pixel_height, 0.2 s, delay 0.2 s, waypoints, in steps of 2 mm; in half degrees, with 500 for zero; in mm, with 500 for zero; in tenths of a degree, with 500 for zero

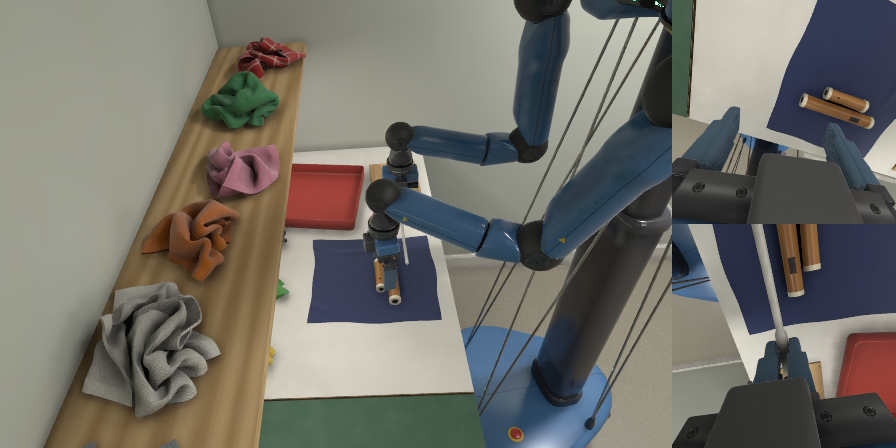R 107 911 1053, 0 100 0, -100 0 0, 12. L 46 879 785, 0 100 0, -16 0 99, 94. Base. Camera 1855, -5 68 73, 100 8 0

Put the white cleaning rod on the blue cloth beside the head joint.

R398205469500500500497 L384269484
